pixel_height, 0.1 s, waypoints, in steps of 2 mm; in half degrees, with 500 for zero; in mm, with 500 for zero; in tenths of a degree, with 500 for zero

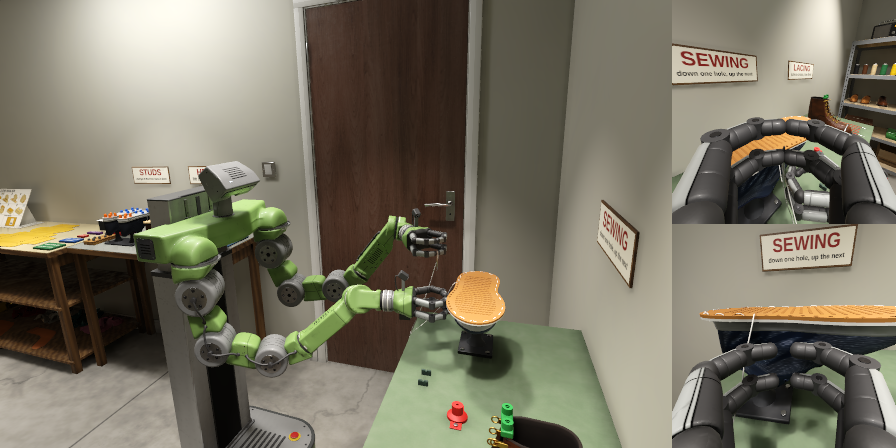R 281 498 1031, 98 0 -22, -22 0 -98, 12, tips 18 -14 131, 18 14 131, -18 14 131, -18 -14 131. L 271 365 1114, 34 0 -94, -94 0 -34, 0, tips 18 7 130, 18 -5 130, -18 -6 130, -18 7 130. Base. Camera 1444, -1 24 97, 100 5 0

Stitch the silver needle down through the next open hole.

R459301473499500500500t500500499i500500500m500500499r500499499 L452252540500500500501t500498499i500505498m500505498r500495498 B500500500
